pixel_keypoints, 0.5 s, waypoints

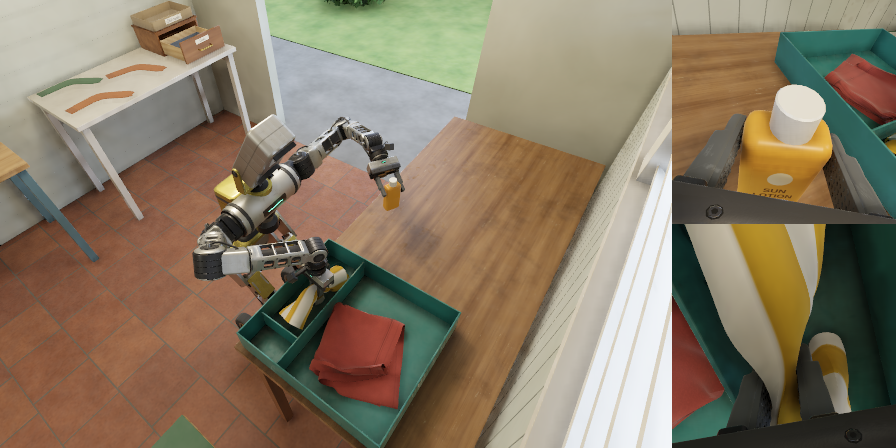R -62 218 1267, -1 68 73, -71 -52 48, 19. L 204 -119 1381, 32 90 -29, -94 28 -18, 60. Base. Camera 1180, -5 -67 -74

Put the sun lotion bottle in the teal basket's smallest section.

R475563512479599513473592510 L544406500547452501565445499 B500500500
